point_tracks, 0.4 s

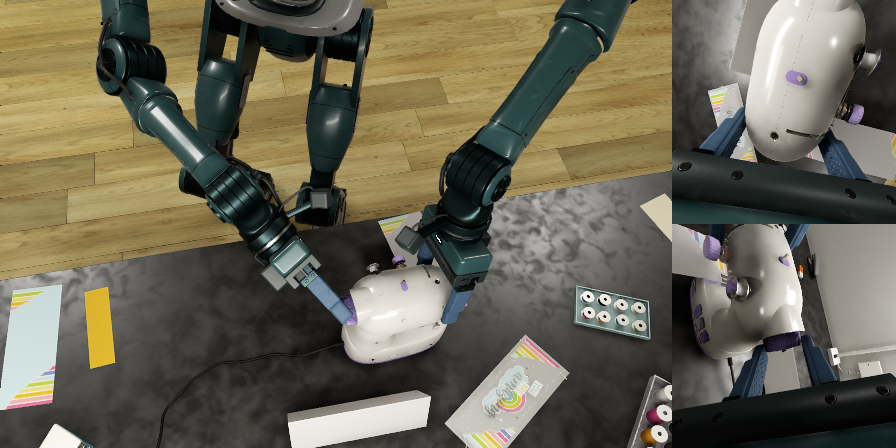R 4 116 779, 65 74 18, 16 9 -98, 41. L 143 96 811, -12 74 66, -31 -66 69, 80. Camera 897, 4 -49 -87
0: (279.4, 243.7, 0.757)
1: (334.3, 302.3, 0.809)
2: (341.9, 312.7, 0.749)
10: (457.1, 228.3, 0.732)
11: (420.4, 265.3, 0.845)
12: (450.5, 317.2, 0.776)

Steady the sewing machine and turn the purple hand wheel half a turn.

0: (277.6, 246.2, 0.799)
1: (335.5, 310.3, 0.804)
2: (338.6, 304.8, 0.756)
10: (457.3, 228.0, 0.732)
11: (421.9, 267.3, 0.842)
12: (449.0, 314.2, 0.780)
